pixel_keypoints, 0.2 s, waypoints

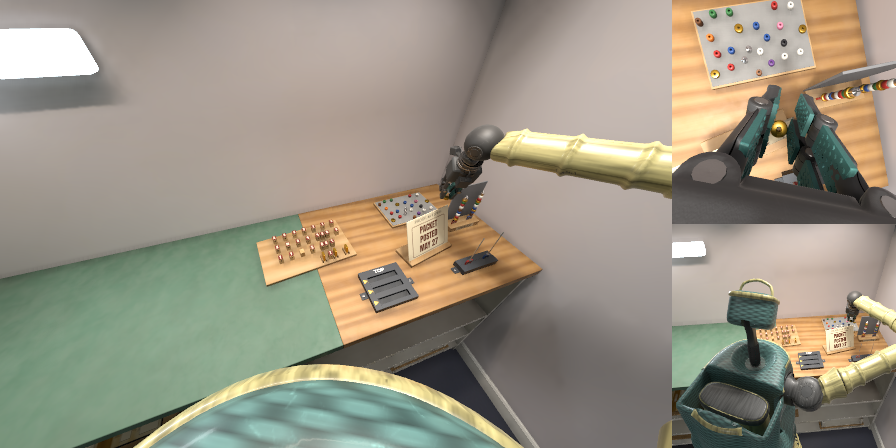R 390 -117 783, 6 39 92, 99 10 -11, 19. Base. Camera 669, 0 -73 -68

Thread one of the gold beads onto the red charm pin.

R641426430617457439627459441 B500500500
